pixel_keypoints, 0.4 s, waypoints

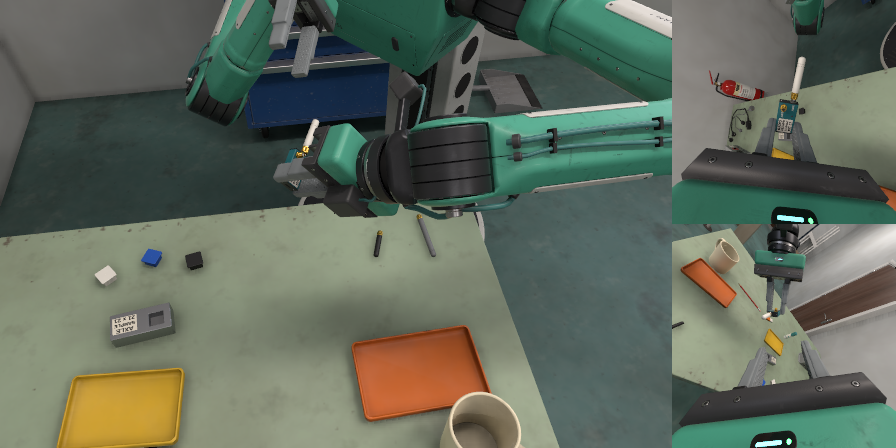R -58 -217 697, -17 94 -30, -39 -35 -85, 50. L -49 -51 642, -73 2 68, 61 47 64, 24. Camera 717, -2 -62 -79

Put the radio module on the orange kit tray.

R443119524434233528414181525 L539497490489526506478507541
